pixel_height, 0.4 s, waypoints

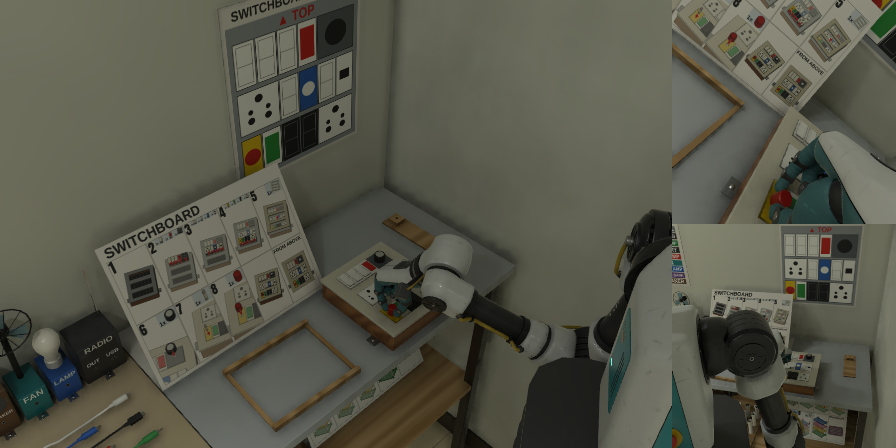R 113 977 945, -2 100 1, -71 -2 70, 4, tips 12 32 123, 17 58 124, 6 45 69, -10 41 62, -22 41 56. Base. Camera 1051, 0 63 78, 100 0 0

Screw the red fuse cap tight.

R391306074500501500507t503496500i498507501m500500500r500500500l500500500 B500500499
